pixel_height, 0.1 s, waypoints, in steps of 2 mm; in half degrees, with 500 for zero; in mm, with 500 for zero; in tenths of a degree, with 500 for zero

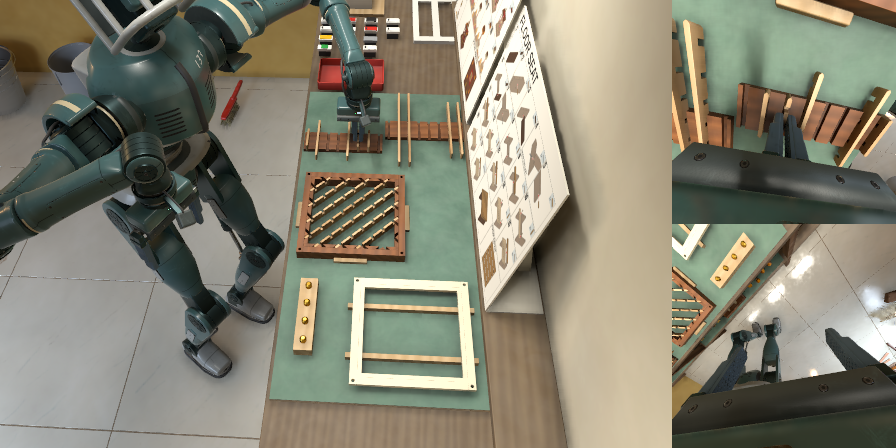R -307 869 649, 0 100 0, -55 0 -84, 110. L 36 1161 1211, 0 100 2, -100 0 6, 5. Base. Camera 2057, -2 79 62, 100 2 0

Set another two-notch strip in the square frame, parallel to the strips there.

R174238594 L358131456499500500495 B500500500
